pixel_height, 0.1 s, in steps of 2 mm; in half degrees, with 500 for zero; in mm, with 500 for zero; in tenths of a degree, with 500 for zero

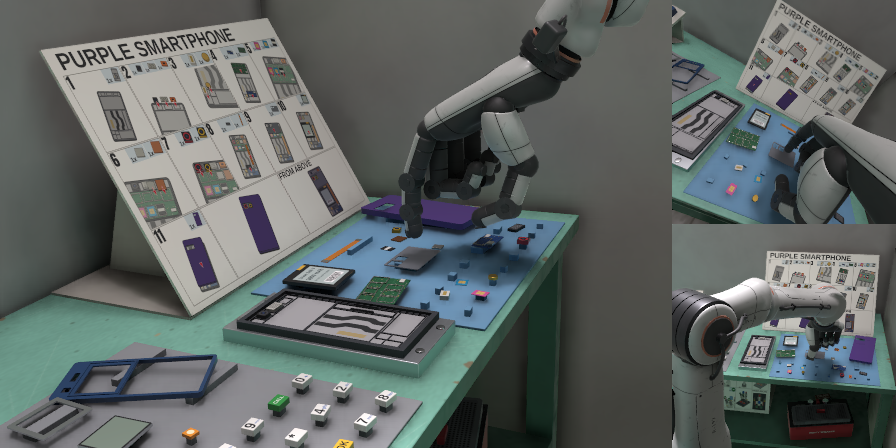R 131 281 854, -3 99 -11, -84 3 55, 28, tips 25 47 155, 22 132 178, 9 62 105, -15 57 94, -31 55 84. Base. Camera 1098, -2 30 95, 100 5 0

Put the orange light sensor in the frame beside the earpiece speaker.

R476222408500500502496t499495500i499488500m500500500r500500500l500500500 B500500500
